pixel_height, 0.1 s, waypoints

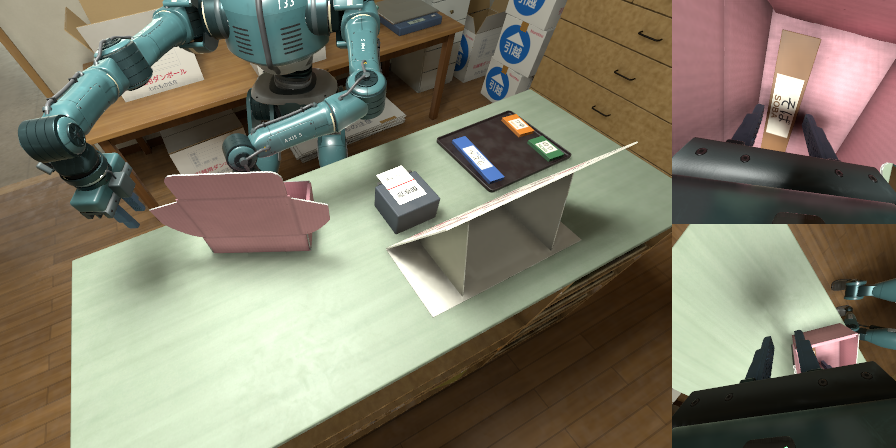R -433 504 422, 0 99 11, 0 -11 99, 30. L -223 654 496, -1 99 -17, -1 17 99, 54. Base. Camera 695, -5 80 60, 100 6 0

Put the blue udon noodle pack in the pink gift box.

R134213191500499500500 L256208092500500500500 B500501500
